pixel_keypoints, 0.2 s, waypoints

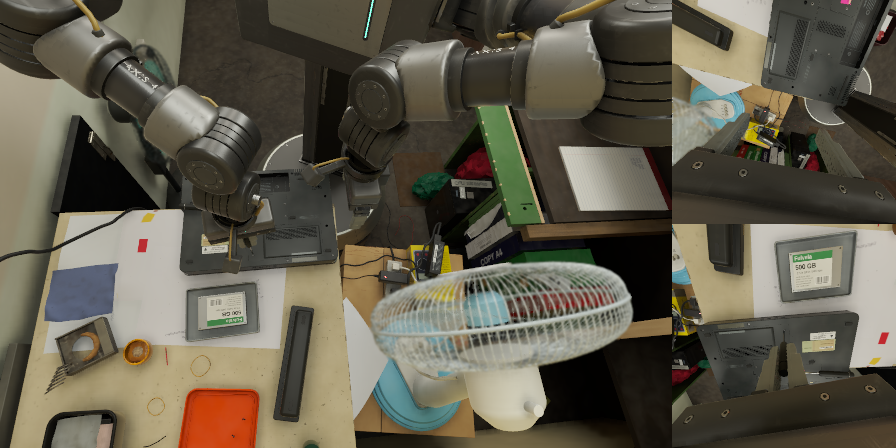R -171 31 692, -10 37 92, -96 20 -18, 10. L 30 -47 674, -10 37 92, -11 -93 36, 92. Base. Camera 1529, 10 -37 -92

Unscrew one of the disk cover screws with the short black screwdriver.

R401486501416525496406520505 L526412500 B500500500
